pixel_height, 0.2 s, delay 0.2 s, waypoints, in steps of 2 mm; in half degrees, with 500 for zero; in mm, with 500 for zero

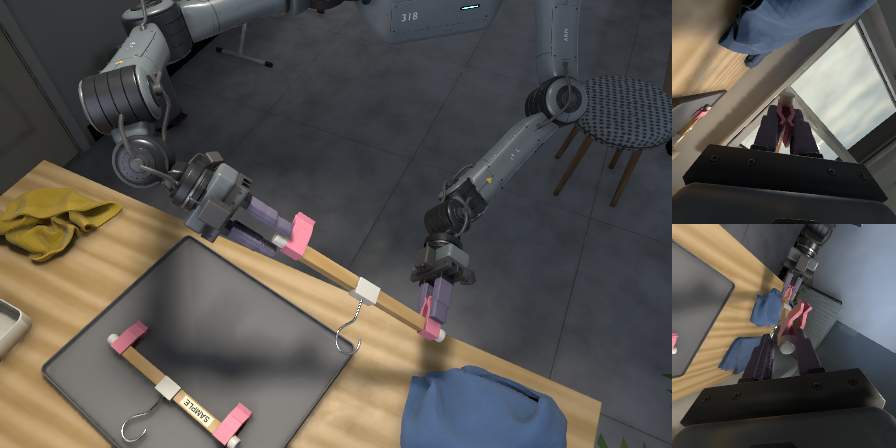R -106 570 407, 78 58 -23, 62 -67 41, 32. L 136 741 361, -26 0 -97, 58 -80 -16, 21. Camera 1630, -3 80 60, 100 3 0

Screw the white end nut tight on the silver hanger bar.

R275237530423443522500 L430315445499500499479
